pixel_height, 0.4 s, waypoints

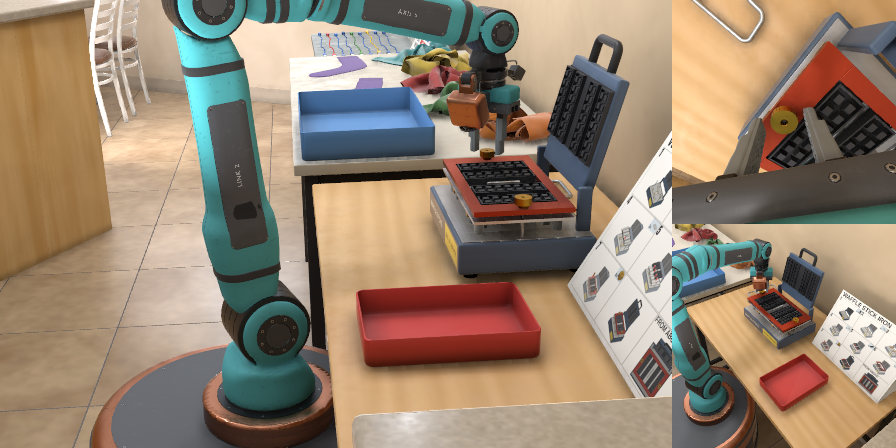R 278 490 1713, 0 100 -1, 81 0 -58, 42. Camera 639, -1 35 94, 100 3 0

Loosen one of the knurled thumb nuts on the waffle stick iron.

R486150140500499500500
